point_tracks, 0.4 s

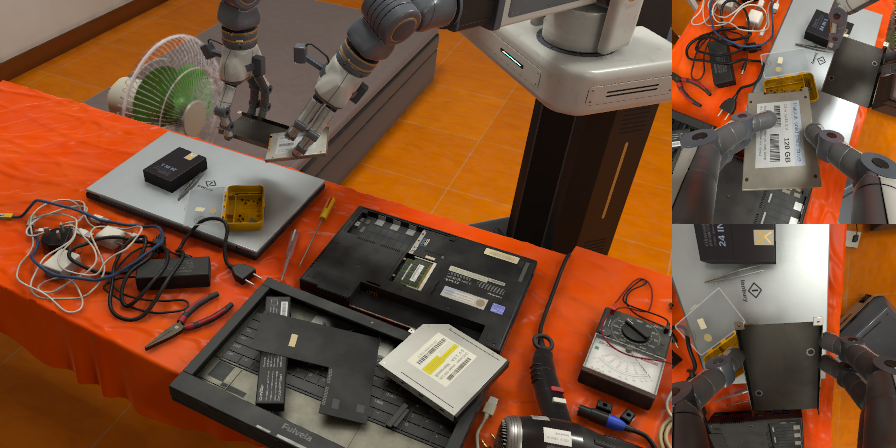R -166 -186 1254, -4 79 61, 49 -52 70, 67, tips 0 -45 145, 12 39 147, -12 39 147. L -59 -147 1114, -55 60 58, 17 -59 79, 37, tips 0 27 145, 12 -15 144, -12 -38 147. Camera 1497, 2 -79 -61
0: (239.8, 57.6, 1.181)
1: (228.5, 130.2, 1.224)
2: (256.6, 110.2, 1.285)
3: (0.000, -0.045, 0.145)
4: (0.012, 0.039, 0.147)
5: (-0.012, 0.039, 0.147)
10: (340.2, 76.8, 1.045)
11: (302.0, 122.4, 1.136)
12: (294.4, 139.8, 1.092)
13: (0.000, 0.027, 0.145)
14: (0.012, -0.015, 0.144)
15: (-0.012, -0.038, 0.147)

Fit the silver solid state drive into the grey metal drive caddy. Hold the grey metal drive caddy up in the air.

0: (239.8, 57.5, 1.181)
1: (231.1, 128.4, 1.229)
2: (254.3, 111.8, 1.280)
3: (0.000, -0.015, 0.140)
4: (0.012, 0.017, 0.143)
5: (-0.012, 0.016, 0.143)
10: (336.0, 71.7, 1.075)
11: (298.2, 110.3, 1.169)
12: (286.2, 120.2, 1.137)
13: (0.000, 0.015, 0.141)
14: (0.012, -0.014, 0.143)
15: (-0.012, -0.021, 0.144)
